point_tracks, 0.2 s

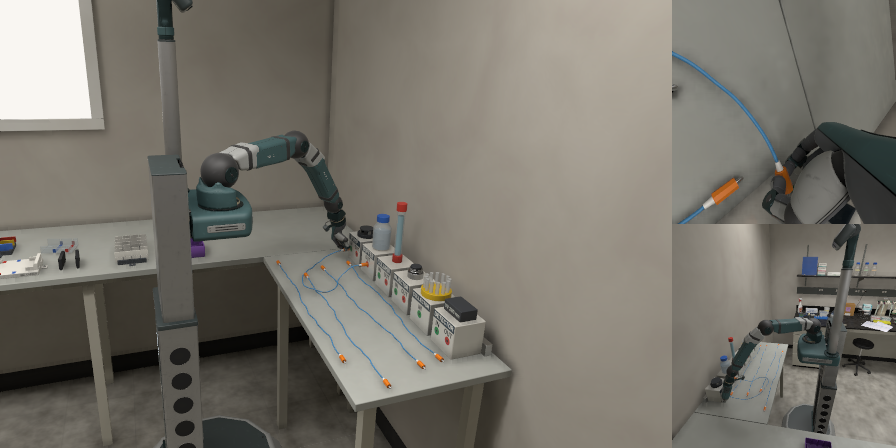R 51 114 2227, 57 82 9, -39 17 91, 0, tips 23 37 105, 18 58 109, 6 45 63. Camera 897, 4 -94 -34
0: (331.1, 226.8, 2.216)
1: (348.1, 249.6, 2.218)
2: (346.2, 250.2, 2.236)
3: (0.023, 0.037, 0.105)
4: (0.018, 0.058, 0.109)
5: (0.006, 0.045, 0.063)

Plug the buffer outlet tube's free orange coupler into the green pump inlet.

0: (333.1, 226.2, 2.218)
1: (350.1, 249.1, 2.219)
2: (348.2, 249.7, 2.238)
3: (0.022, 0.060, 0.088)
4: (0.025, 0.033, 0.090)
5: (0.006, 0.045, 0.062)
